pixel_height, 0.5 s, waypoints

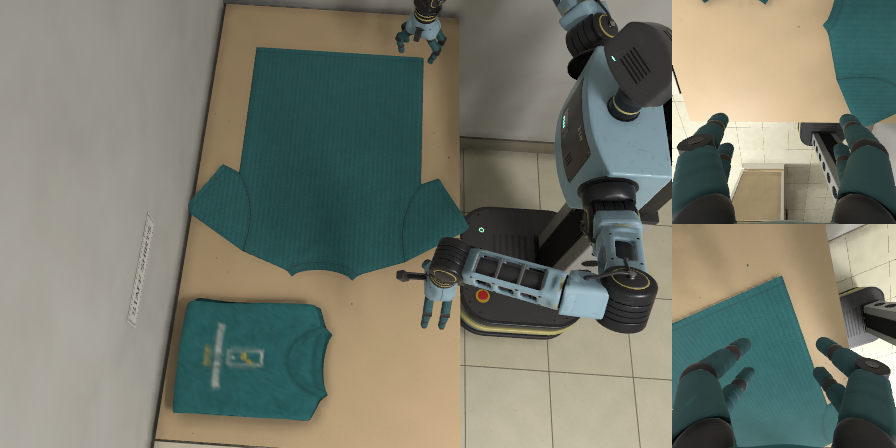R 242 1481 1125, 0 100 -1, 91 0 -42, 67, tips 19 -42 131, 19 41 131, -19 41 131, -19 -41 131. L 230 1402 420, 0 100 0, 7 0 100, 112, tips 19 66 131, 19 -66 131, -19 -66 131, -19 66 131. Base. Camera 1651, 1 92 38, 100 -1 0

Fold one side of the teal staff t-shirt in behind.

R418047110500472501483t500510500i500491500m500491500r500509500 L433293249 B500500500
